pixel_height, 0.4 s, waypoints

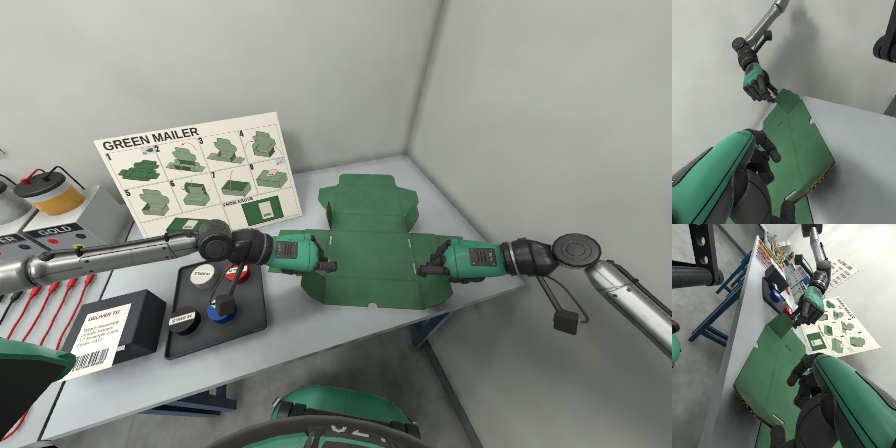R 217 452 243, -20 94 26, -97 -23 9, 33, tips 15 15 109, 15 82 113, 6 43 75, -10 40 66, -21 39 60. L -55 452 259, 23 94 25, -97 23 3, 31, tips 13 -16 108, 15 -81 112, 6 -43 75, -10 -40 66, -21 -39 60. Base. Head 8 42. Camera 511, -1 74 67, 100 1 0

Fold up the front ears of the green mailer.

R441285020499501497501t501499504i500500500m500500500r500500500l500500500 L306279020499500504501t504502504m500500500r500500500l500500500 B500500500
